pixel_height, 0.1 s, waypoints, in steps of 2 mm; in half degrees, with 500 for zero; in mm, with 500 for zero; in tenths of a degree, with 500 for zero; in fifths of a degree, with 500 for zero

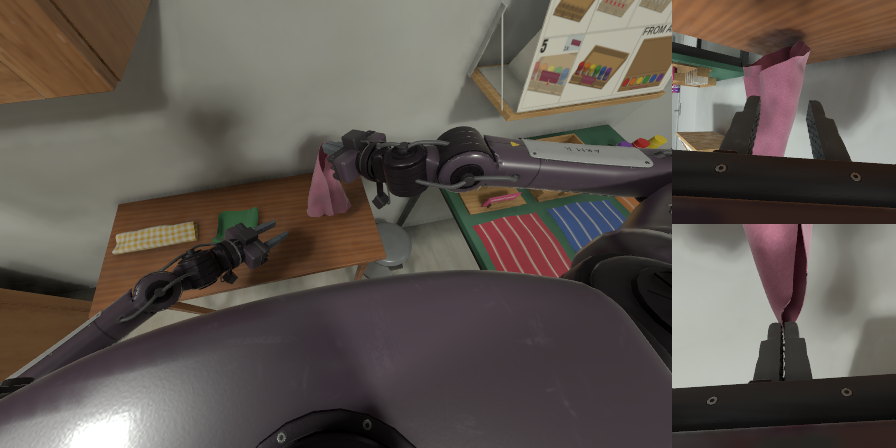R -14 367 374, -60 43 67, -75 0 -67, 2. L -162 560 263, 59 47 65, -74 0 67, 40. Base. Head -12 63. Camera 1458, 0 89 45, 100 0 0

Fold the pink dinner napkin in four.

R329146546500500500502 L276229449500500500500 B500500500 E501499
